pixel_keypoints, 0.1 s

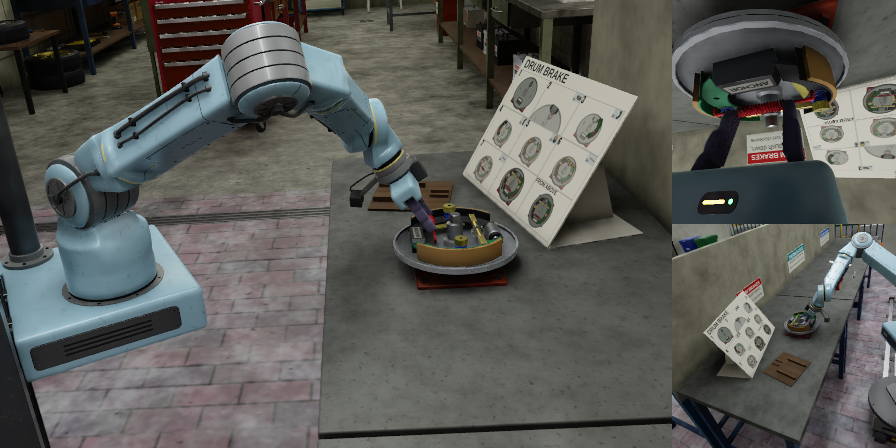R 158 -21 1232, 59 75 32, 2 -40 92, 52. Base. Camera 580, -7 -91 -40

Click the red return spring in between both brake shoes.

R550402499590491503586471497
